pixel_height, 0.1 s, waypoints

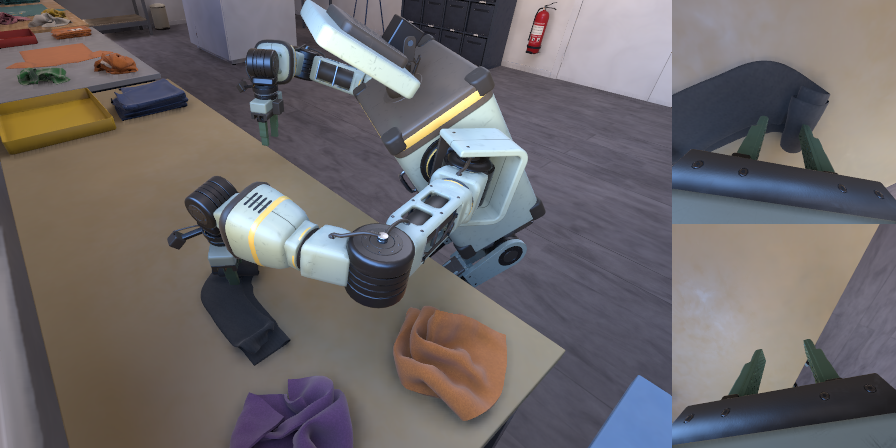R -194 492 1054, -1 100 0, 29 1 96, 54. L -216 582 591, -2 98 20, -8 -20 98, 44. Base. Camera 626, 0 61 79, 100 0 0

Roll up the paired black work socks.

R269136135500500499500 L234268044493500499500 B500500500
